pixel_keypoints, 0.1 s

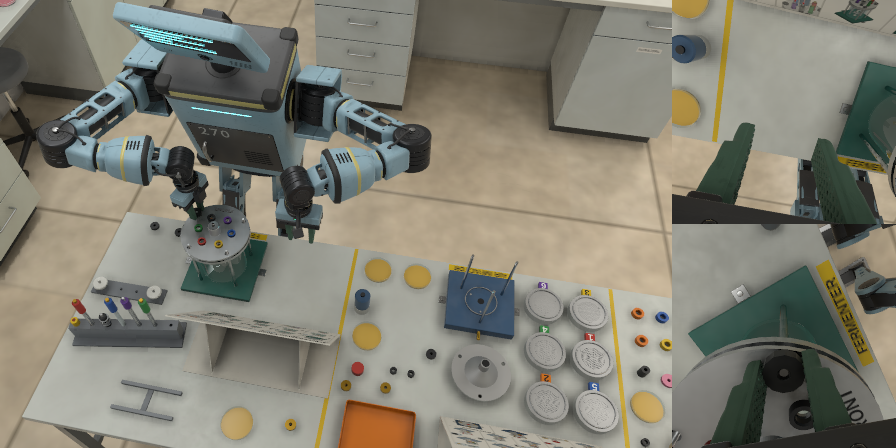R -412 -38 1669, 1 59 81, 45 -72 52, 28. L -92 33 1491, 0 59 81, -98 -16 12, 45. Base. Camera 1539, 0 -59 -81

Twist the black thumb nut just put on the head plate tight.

R352440500355484503366474496 L462476500 B500500500
